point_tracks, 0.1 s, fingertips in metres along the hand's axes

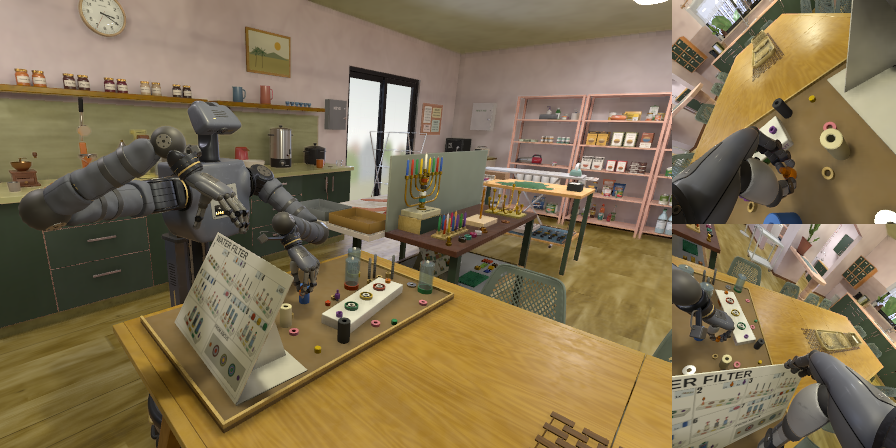R -281 5 872, -4 96 26, 100 4 -3, 96, tips 15 -12 123, 21 106 124, 4 106 125, -13 107 122, -28 104 102. L -107 208 1134, -4 96 27, -77 -20 60, 10, tips 15 -32 125, 24 -57 126, 6 -58 126, -10 -40 61, -21 -40 56. Base. Camera 1361, 3 -96 -27
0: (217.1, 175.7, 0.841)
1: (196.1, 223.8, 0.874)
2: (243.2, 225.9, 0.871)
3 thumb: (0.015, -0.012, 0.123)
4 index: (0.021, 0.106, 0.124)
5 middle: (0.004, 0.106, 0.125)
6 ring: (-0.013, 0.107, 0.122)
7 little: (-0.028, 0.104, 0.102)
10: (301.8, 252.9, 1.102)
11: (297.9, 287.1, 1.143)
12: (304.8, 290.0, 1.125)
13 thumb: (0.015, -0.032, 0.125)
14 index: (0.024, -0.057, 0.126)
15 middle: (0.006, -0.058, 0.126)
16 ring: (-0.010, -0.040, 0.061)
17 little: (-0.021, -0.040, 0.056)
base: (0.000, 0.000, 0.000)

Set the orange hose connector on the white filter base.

0: (217.5, 175.5, 0.841)
1: (196.4, 223.6, 0.874)
2: (243.5, 225.7, 0.871)
10: (316.4, 247.8, 1.124)
11: (313.3, 281.9, 1.162)
12: (317.9, 283.8, 1.150)
13 thumb: (0.016, -0.041, 0.122)
14 index: (0.023, -0.052, 0.124)
15 middle: (0.006, -0.055, 0.124)
16 ring: (-0.010, -0.040, 0.059)
17 little: (-0.021, -0.039, 0.054)
